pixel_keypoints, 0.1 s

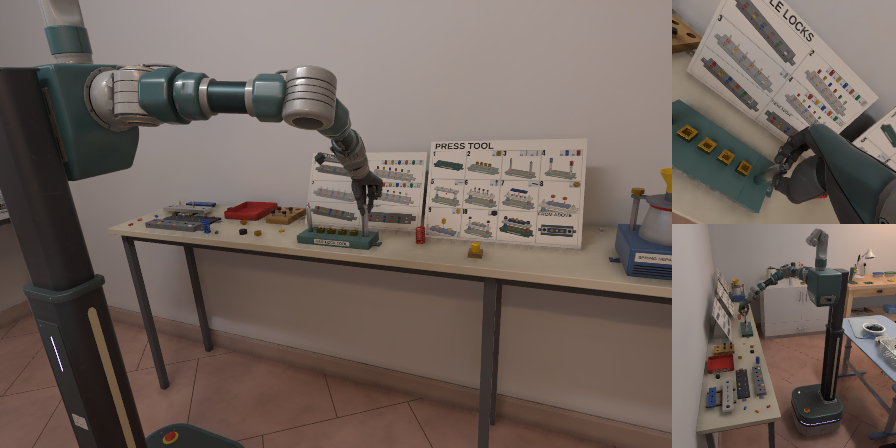R 84 -44 1221, 9 95 31, 43 -31 85, 12, tips 14 32 124, 24 60 125, 5 59 125, -10 43 56, -22 42 51. Base. Camera 457, -8 -95 -31

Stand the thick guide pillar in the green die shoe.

R524419501524481497529475504t500500500i500502500m500502500r500500500l500500500 B500500500
